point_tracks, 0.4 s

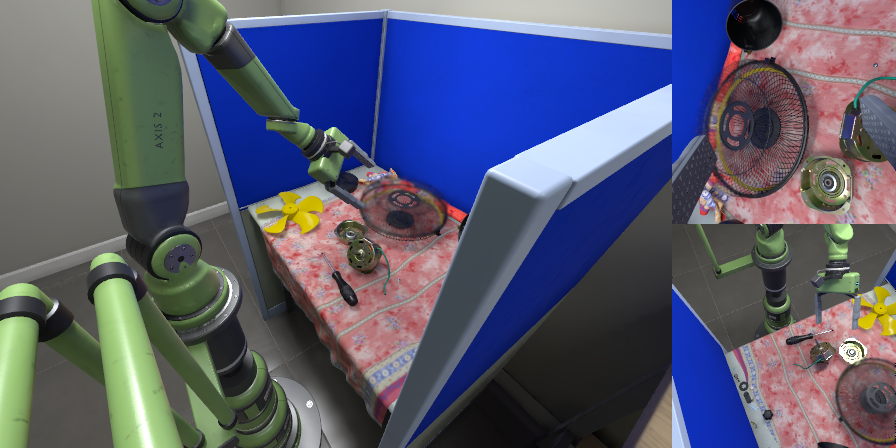R 65 -97 672, 70 43 56, -27 90 -36, 104. Camera 646, 0 -76 -65
0: (325.8, 153.3, 0.605)
1: (368.3, 160.8, 0.694)
2: (356.2, 205.0, 0.650)

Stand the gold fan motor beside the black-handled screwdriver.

0: (327.2, 159.7, 0.625)
1: (374.1, 175.3, 0.695)
2: (340.7, 213.1, 0.688)
